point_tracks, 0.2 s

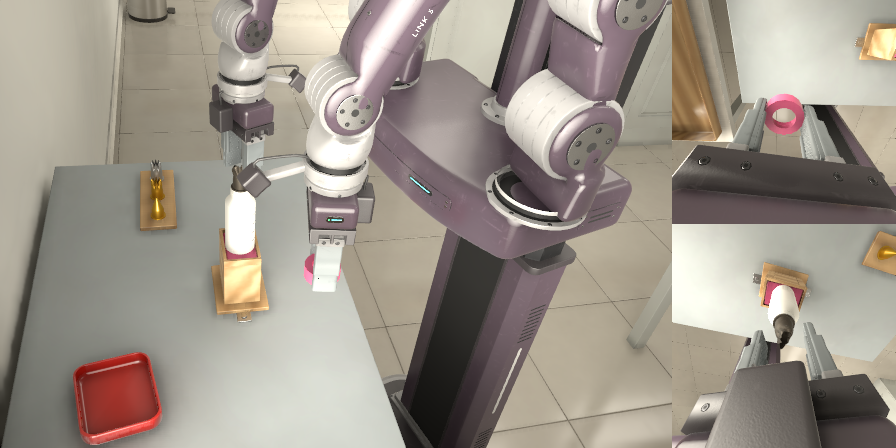R -145 -90 967, -10 78 62, -62 -53 58, 46. L -15 51 748, -10 79 61, -7 -61 79, 42. Base. Camera 798, 10 -78 -61
0: (241.3, 94.4, 0.892)
1: (252.6, 175.3, 0.948)
2: (229.8, 154.8, 0.986)
10: (332.1, 182.4, 0.675)
11: (321.0, 248.9, 0.772)
12: (323.8, 283.4, 0.724)
base: (0.000, 0.000, 0.000)

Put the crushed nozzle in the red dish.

0: (241.1, 103.0, 0.901)
1: (252.3, 182.8, 0.956)
2: (229.7, 162.2, 0.994)
10: (332.0, 182.4, 0.675)
11: (321.2, 251.4, 0.768)
12: (323.5, 280.4, 0.728)
